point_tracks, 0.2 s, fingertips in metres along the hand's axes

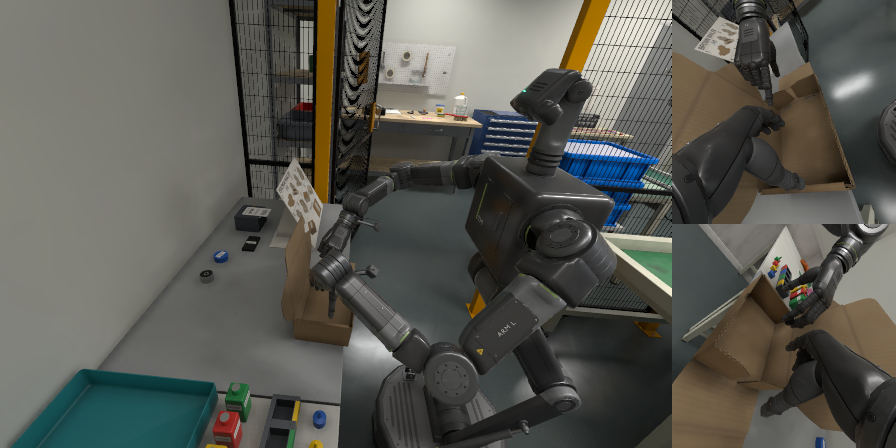R -27 134 1006, -43 80 42, -23 35 -91, 66, tips 17 -9 124, 15 101 125, 7 44 74, -10 41 64, -21 39 59. L -21 216 857, -6 86 51, 15 51 -85, 88, tips 15 5 125, 21 -98 125, 4 -99 125, -12 -99 121, -28 -98 105. Base. Camera 1523, 5 -87 -49
0: (342.7, 235.0, 0.956)
1: (330.1, 257.2, 1.045)
2: (323.7, 269.5, 0.967)
3 thumb: (0.017, -0.009, 0.124)
4 index: (0.015, 0.101, 0.125)
5 middle: (0.007, 0.044, 0.074)
6 ring: (-0.010, 0.041, 0.064)
7 little: (-0.021, 0.039, 0.059)
10: (329.7, 265.7, 0.796)
11: (330.3, 313.2, 0.811)
12: (325.3, 285.7, 0.903)
13 thumb: (0.015, 0.005, 0.125)
14 index: (0.021, -0.098, 0.125)
15 middle: (0.004, -0.099, 0.125)
16 ring: (-0.012, -0.099, 0.121)
17 little: (-0.028, -0.098, 0.105)
base: (0.000, 0.000, 0.000)

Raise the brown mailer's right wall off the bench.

0: (342.7, 233.1, 0.957)
1: (333.9, 256.7, 1.048)
2: (322.9, 267.4, 0.969)
3 thumb: (0.015, -0.012, 0.123)
4 index: (0.015, 0.105, 0.124)
6 ring: (-0.010, 0.041, 0.066)
7 little: (-0.021, 0.039, 0.060)
10: (328.7, 277.5, 0.829)
11: (329.8, 323.5, 0.841)
12: (324.6, 296.4, 0.934)
14 index: (0.021, -0.099, 0.126)
15 middle: (0.004, -0.098, 0.126)
16 ring: (-0.012, -0.098, 0.121)
17 little: (-0.028, -0.099, 0.106)
